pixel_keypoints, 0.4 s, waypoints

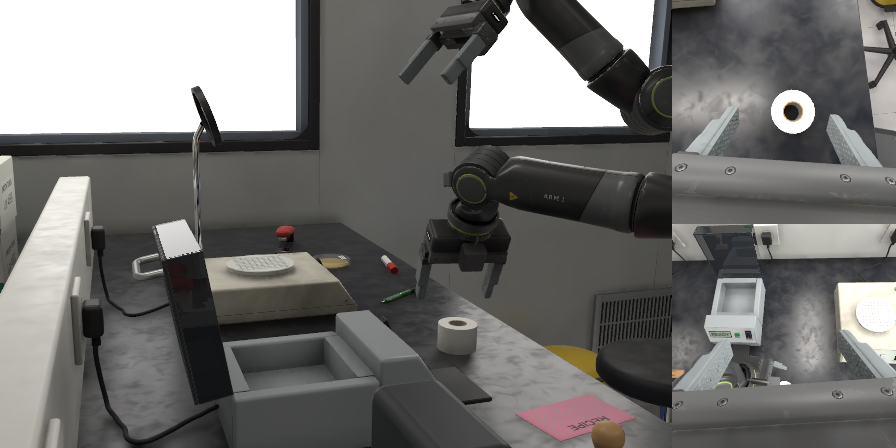R 134 -217 1022, -63 77 -13, -40 -18 90, 110. L 178 98 1062, -7 77 63, 99 -1 12, 92. Camera 404, 1 -98 -20

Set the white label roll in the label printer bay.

R640185500615274500569276500 L636513508659600507587601515
